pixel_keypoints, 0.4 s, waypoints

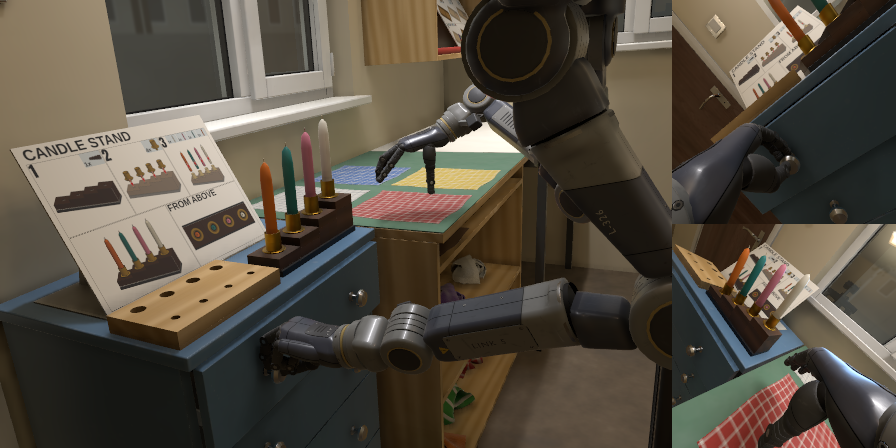R 156 -91 1233, -23 93 28, -97 -22 -6, 96, tips 15 -12 123, 21 106 124, 4 106 125, -13 107 122, -28 104 102. L -76 224 845, -44 74 51, 76 61 -22, 7, tips 15 -50 120, 24 -73 126, 6 -73 126, -10 -42 56, -22 -41 51. Base. Camera 1121, -8 -95 -29

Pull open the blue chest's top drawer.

R583359500593447500543429500 L500647484470731486460717484t502484491i498519495m499517494l500500500 B499500500
